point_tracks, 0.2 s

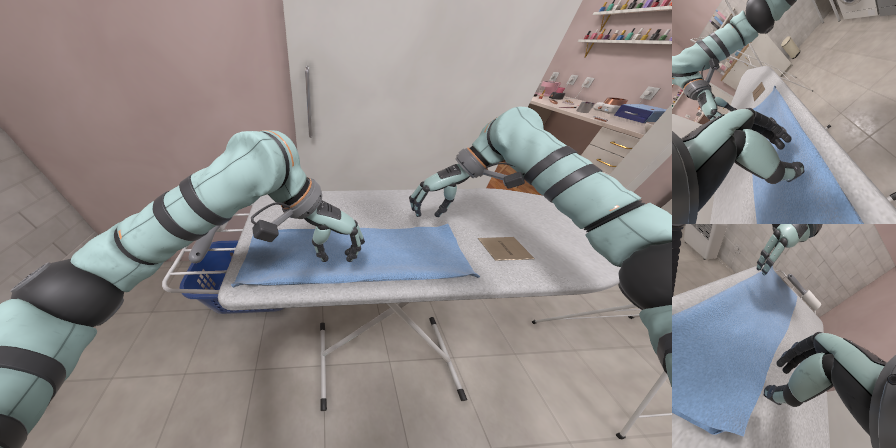R 214 -28 518, -2 77 64, -99 -8 7, 30, tips 13 18 104, 17 61 106, 4 60 105. L 2 57 404, -1 77 64, -99 7 -10, 31, tips 13 -18 104, 18 -61 105, 3 -61 105. Camera 1246, 2 -77 -64
0: (445.0, 162.1, 0.441)
1: (438.6, 211.8, 0.516)
2: (416.6, 210.1, 0.519)
3: (0.013, 0.018, 0.104)
4: (0.017, 0.061, 0.106)
5: (0.004, 0.060, 0.105)
10: (337.5, 198.9, 0.327)
11: (322.1, 255.7, 0.401)
12: (350.1, 253.4, 0.406)
13: (0.013, -0.018, 0.104)
14: (0.018, -0.061, 0.105)
15: (0.003, -0.061, 0.105)

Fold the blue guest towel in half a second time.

0: (422.5, 161.5, 0.441)
1: (418.9, 210.7, 0.518)
2: (397.7, 209.6, 0.519)
4: (0.017, 0.060, 0.106)
5: (0.004, 0.059, 0.105)
10: (344.1, 200.3, 0.329)
11: (327.5, 256.1, 0.404)
12: (355.4, 254.9, 0.407)
13: (0.013, -0.017, 0.104)
